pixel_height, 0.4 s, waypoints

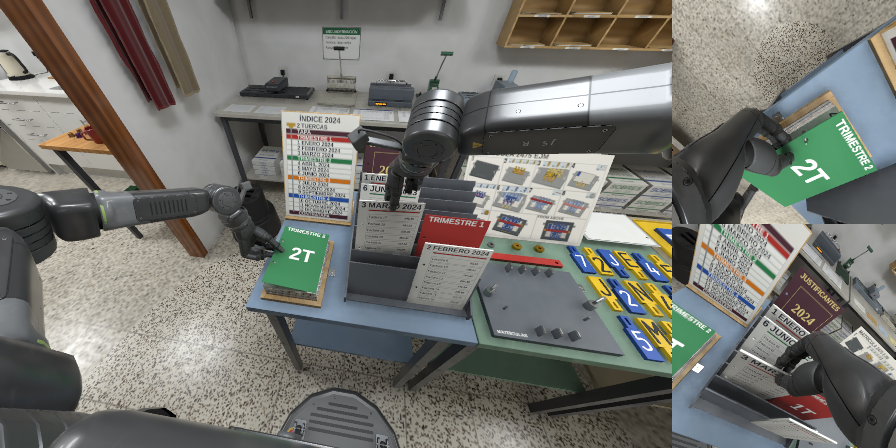R 129 330 389, -1 99 -11, 15 11 98, 0, tips 15 40 124, 25 53 125, 7 55 125, -10 41 58, -21 40 53. L -172 532 413, 81 57 -11, 57 -82 -5, 0, tips 15 -36 125, 24 -52 126, 6 -51 125, -10 -43 56, -22 -42 51. Base. Head 8 45. Camera 597, 0 71 70, 100 0 0

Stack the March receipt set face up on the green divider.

R401171357512500498500t503522490i496489495m499490494r500501498l500501499 L275250066500500500522t500512499i500486500m500482499r500501504l500502503 B500500500
